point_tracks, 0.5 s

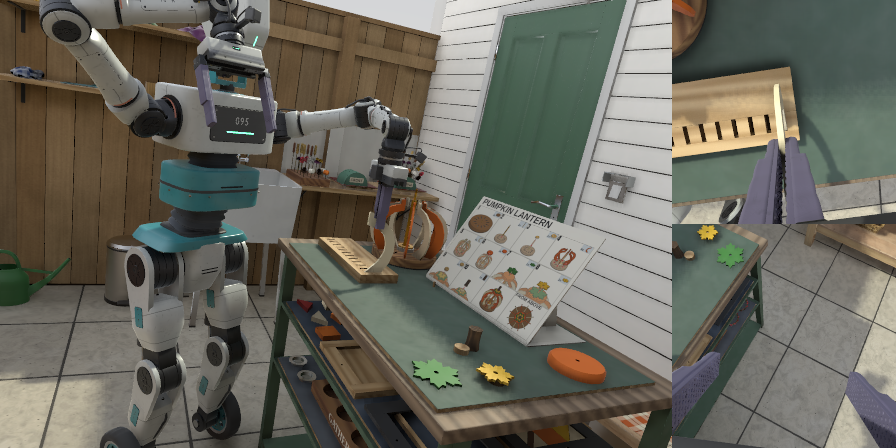R -190 -205 955, 19 97 -15, -74 4 -68, 128. L 117 0 1284, -15 96 24, 37 28 -89, 5. Base. Camera 459, 16 -96 -24
0: (232.2, 67.4, 0.972)
1: (271.7, 125.5, 1.005)
2: (208.0, 117.9, 0.904)
10: (385.7, 179.8, 1.256)
11: (379.9, 224.2, 1.273)
12: (375.8, 221.7, 1.295)
base: (0.000, 0.000, 0.000)

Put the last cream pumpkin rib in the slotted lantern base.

10: (388.2, 165.4, 1.248)
11: (381.9, 210.1, 1.267)
12: (378.6, 208.2, 1.285)
